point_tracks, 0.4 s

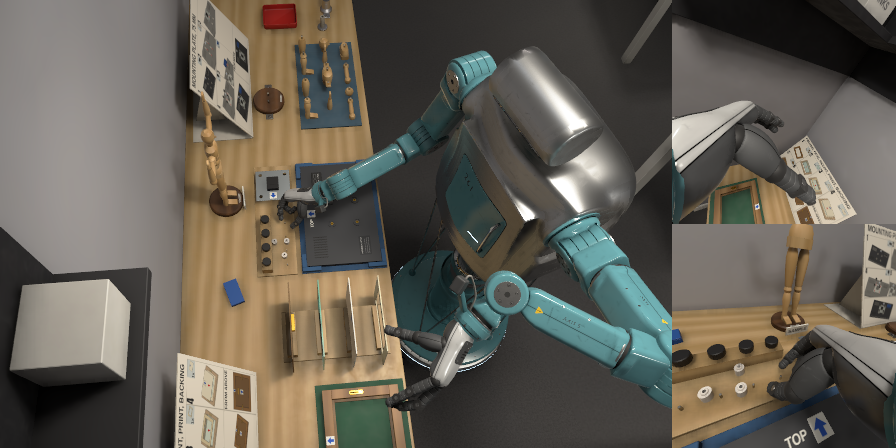R -143 -10 1737, -35 77 54, -81 -54 25, 14, tips 15 26 124, 15 68 125, 7 43 74. L 94 236 982, -88 17 44, -1 -94 34, 96, tips 15 12 123, 21 -106 124, 4 -106 125. Base. Camera 1591, 3 -44 -90
0: (299.1, 187.1, 1.672)
1: (291.0, 222.8, 1.732)
2: (281.8, 216.5, 1.741)
3: (0.015, 0.026, 0.124)
4: (0.015, 0.068, 0.125)
5: (0.007, 0.043, 0.074)
10: (461.9, 359.9, 0.929)
11: (390.1, 329.9, 1.002)
12: (393.0, 401.1, 0.962)
13: (0.015, 0.012, 0.123)
14: (0.021, -0.106, 0.124)
15: (0.004, -0.106, 0.125)
base: (0.000, 0.000, 0.000)

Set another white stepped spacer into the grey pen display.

0: (304.2, 188.8, 1.629)
1: (290.8, 223.1, 1.692)
2: (283.2, 215.1, 1.702)
3: (0.015, 0.027, 0.124)
4: (0.015, 0.067, 0.125)
10: (461.9, 359.9, 0.929)
11: (390.1, 330.0, 1.002)
12: (393.1, 401.2, 0.962)
